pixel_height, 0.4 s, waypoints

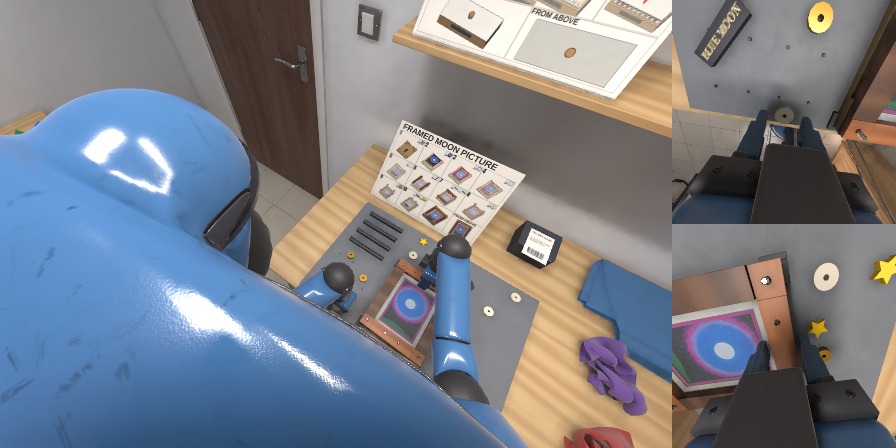R 291 814 279, -1 100 0, 60 1 80, 45. L 6 814 203, 0 100 0, 80 0 -60, 47. Base. Camera 862, 0 86 51, 100 0 0

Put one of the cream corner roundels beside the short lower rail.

R425278048500500500496 L337304025 B500500500
